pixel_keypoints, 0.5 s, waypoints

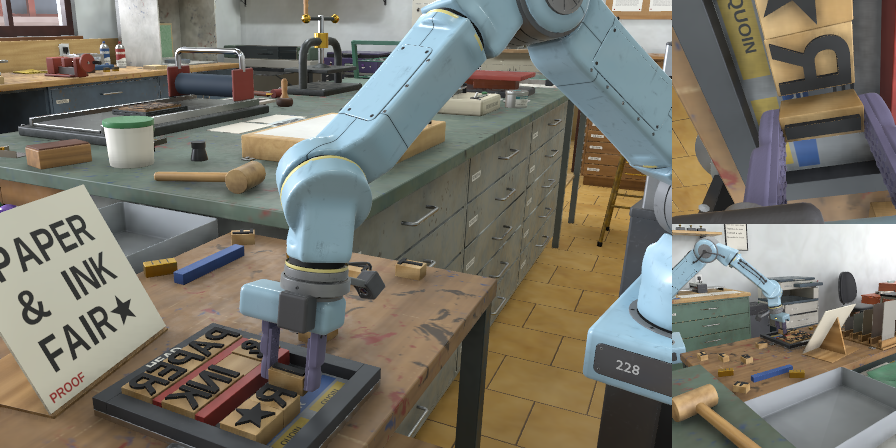R -29 156 660, -8 99 15, -88 -14 45, 41. Base. Camera 388, 0 -95 -30

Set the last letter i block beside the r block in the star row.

R478579500492760502446738498 B500500500
